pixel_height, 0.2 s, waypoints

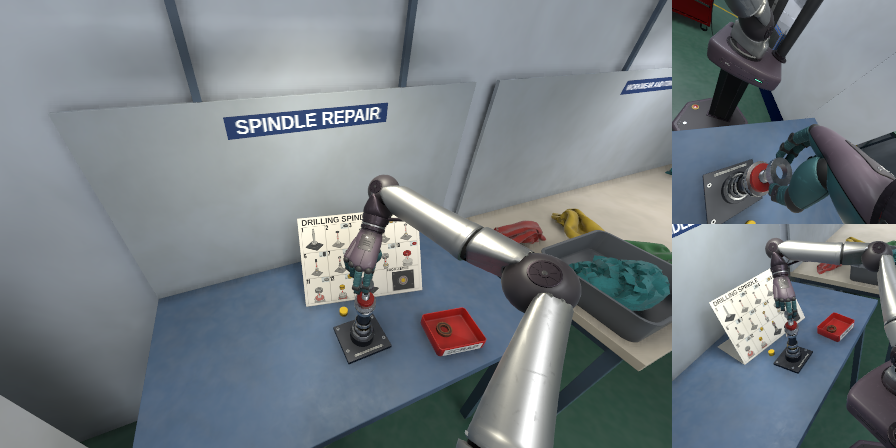R 76 518 462, -1 100 0, -44 -1 -90, 33, tips 15 20 124, 24 68 125, 6 69 125, -10 42 56, -22 42 51. Base. Camera 765, 0 58 81, 100 0 0

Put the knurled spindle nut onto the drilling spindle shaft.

R366284239500498499485t502527493i498487496m500488496r500500500l501500500 B500500500
